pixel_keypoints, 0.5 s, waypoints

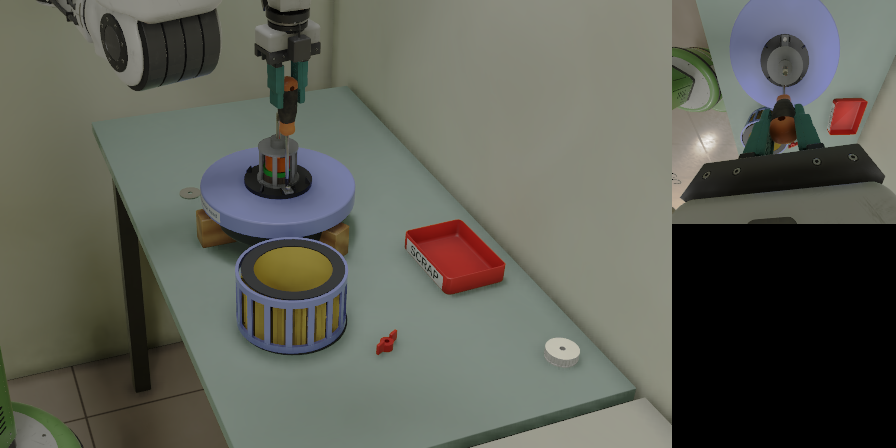R -79 -209 1634, -3 85 53, 83 -27 48, 30. Base. Camera 998, 3 -84 -54

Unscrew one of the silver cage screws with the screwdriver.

R452211503439313509464314496 B500500500
